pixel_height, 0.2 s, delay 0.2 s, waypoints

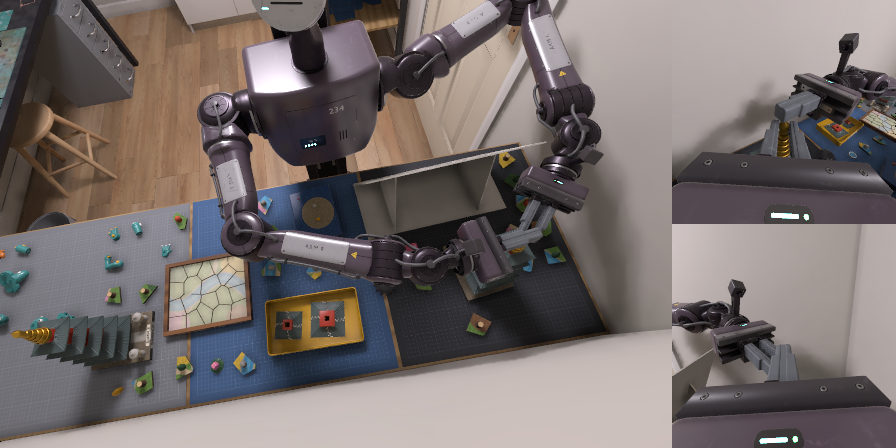R 323 589 211, 96 -4 26, 26 0 -96, 0. L 329 612 223, -49 27 -83, -87 -4 49, 14. Base. Camera 897, -7 92 38, 100 8 0

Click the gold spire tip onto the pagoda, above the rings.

R533234311500500504500 L527232285499500500486 B499500500
